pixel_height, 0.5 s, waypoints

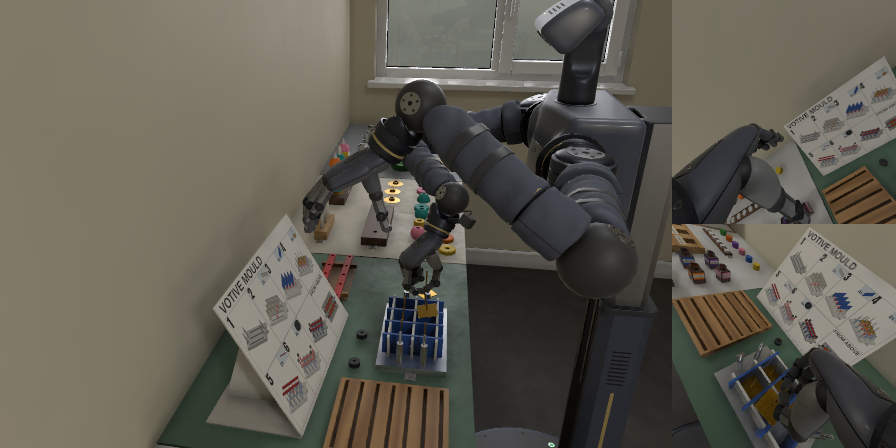R 190 683 1131, 17 97 -15, -95 12 -29, 0, tips 18 37 106, 19 52 108, 7 44 65, -10 42 57, -22 42 52. L 18 386 861, 0 100 0, 98 0 -17, 96, tips 15 12 123, 21 -106 124, 4 -106 125, -13 -107 122, -28 -104 102. Base. Camera 813, 0 41 91, 100 1 0

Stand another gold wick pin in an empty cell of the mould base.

R422297121504514502500t501504498i501496498m500500500r500500500l501499501 B500500500
